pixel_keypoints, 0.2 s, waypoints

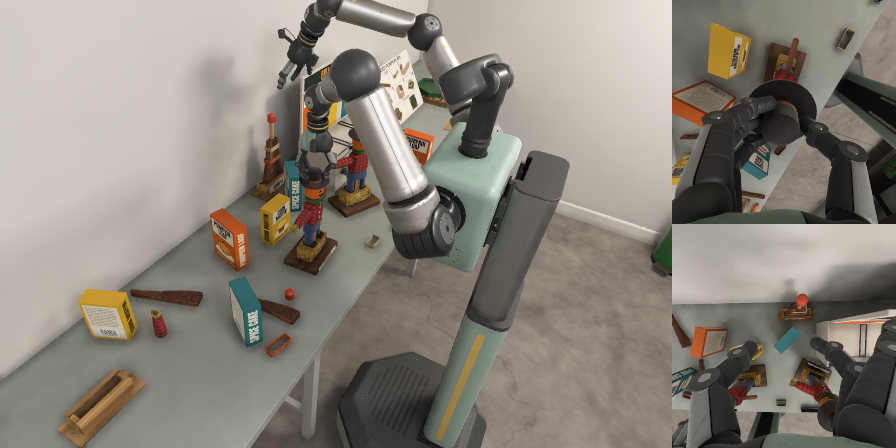R -156 -466 1514, -44 57 69, 44 -53 72, 62, tips 0 -41 145, 23 102 129, 0 39 147, -23 102 129. L -60 -150 1384, -6 78 63, 97 19 -14, 39, tips 0 25 144, 23 -18 145, 0 -32 147, -23 -20 146. Base. Camera 1095, 6 -77 -63

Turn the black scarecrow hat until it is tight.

R466239500444291498458278502t500500500i500500500m500500500r500500501 L480369500490426500467421501t500507500i500488501m500494500r500489500 B500500500
